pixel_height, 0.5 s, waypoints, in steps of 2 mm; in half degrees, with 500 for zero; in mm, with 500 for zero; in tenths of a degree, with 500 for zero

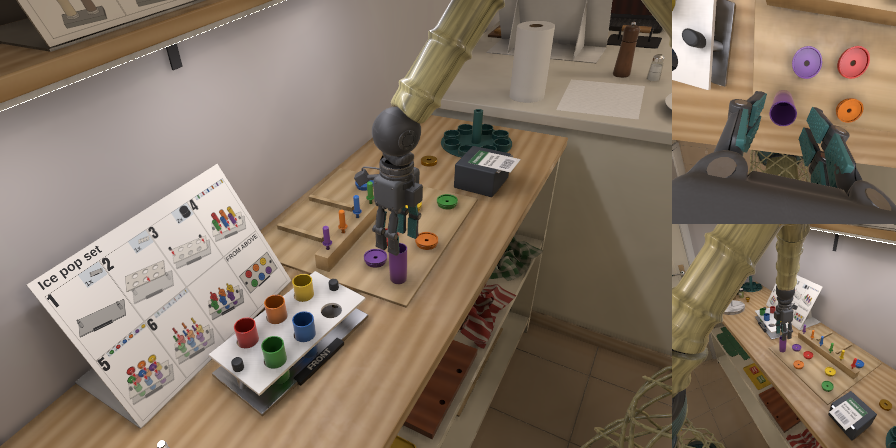R 71 632 841, -1 100 0, 65 0 76, 56. Base. Camera 1616, -5 58 82, 100 8 0

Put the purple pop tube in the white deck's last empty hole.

R397253468 B500500500
